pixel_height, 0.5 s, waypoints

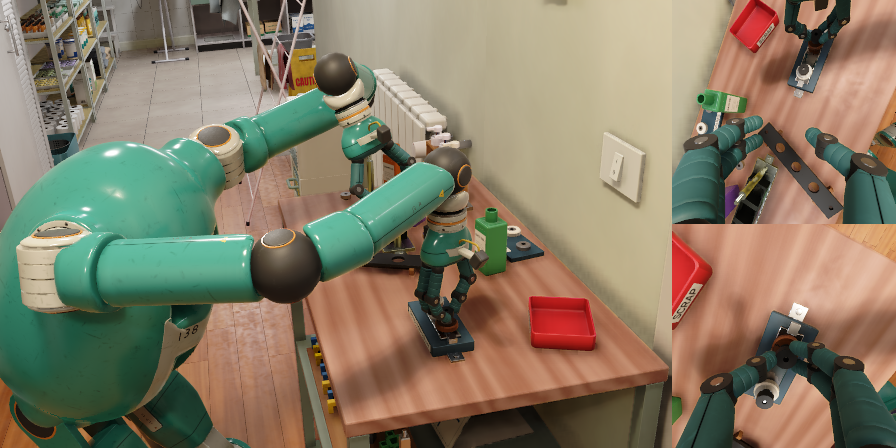R 139 625 1006, 1 100 0, -81 1 -59, 12, tips 0 -15 145, 12 14 146, -12 14 147. L 68 503 1187, 37 91 -17, -84 26 -47, 46, tips 0 32 145, 12 -31 147, -12 -31 147. Base. Camera 688, -3 42 91, 100 6 0

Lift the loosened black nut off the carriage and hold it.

R444293089500509499488t500518491i500487494m500486494 L392196185500500500501t500501500i500500500m500500500 B500500500
